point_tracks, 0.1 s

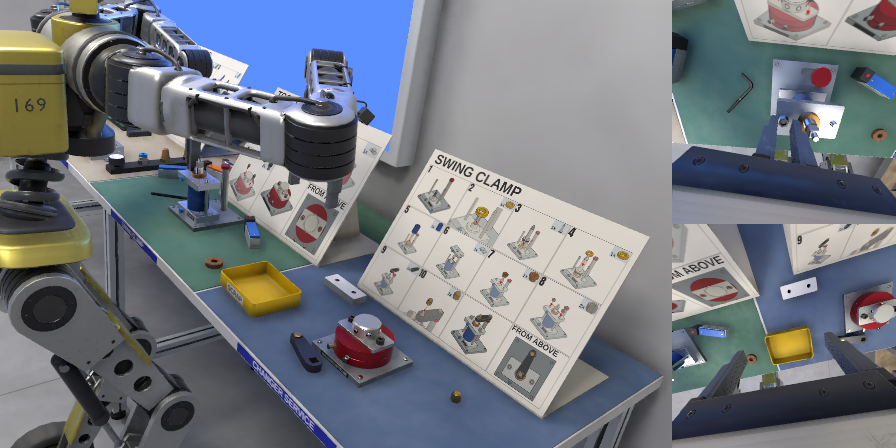R -42 -62 1065, -12 91 40, 58 39 -71, 108. L -318 -142 1342, -12 91 40, 49 40 -77, 18. Base. Camera 567, 12 -91 -40
0: (318.8, 121.4, 1.017)
1: (291.9, 175.8, 1.110)
2: (332.3, 201.2, 1.019)
10: (192.9, 105.6, 1.294)
11: (194.1, 161.8, 1.327)
12: (188.8, 156.2, 1.357)
base: (0.000, 0.000, 0.000)

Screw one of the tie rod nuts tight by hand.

10: (193.1, 105.6, 1.294)
11: (197.8, 161.3, 1.333)
12: (185.3, 156.8, 1.351)
